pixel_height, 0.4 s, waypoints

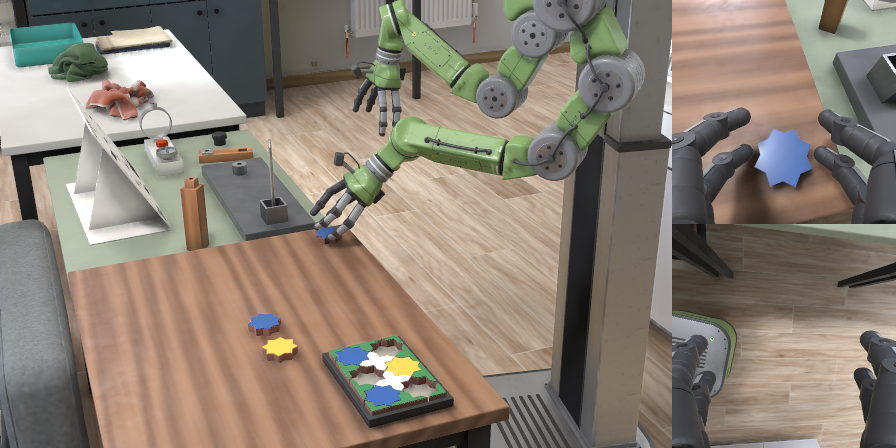R 74 723 2241, -20 98 5, -41 -13 90, 126, tips 18 -74 147, 18 74 147, -18 74 147, -18 -74 147. L -52 813 1823, -73 68 -10, -13 1 99, 57, tips 18 37 147, 18 -37 147, -18 -36 147, -18 37 147. Base. Camera 852, -1 41 91, 100 3 0

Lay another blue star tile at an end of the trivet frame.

R375118129500500500500 L323225031500500500484t500490500i500508500m500508500r500492500 B500500500
